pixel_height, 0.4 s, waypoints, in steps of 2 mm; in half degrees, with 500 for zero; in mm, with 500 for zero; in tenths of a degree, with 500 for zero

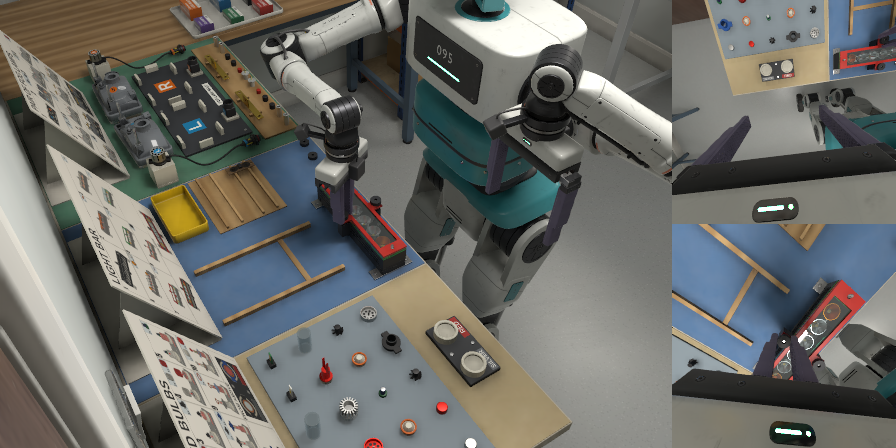R -8 1005 1008, 0 100 0, 52 0 85, 23. L 284 766 769, 0 100 0, -51 0 86, 128. Base. Camera 1908, -2 72 70, 100 2 0

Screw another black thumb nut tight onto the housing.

R342211453500499500510 B500500500
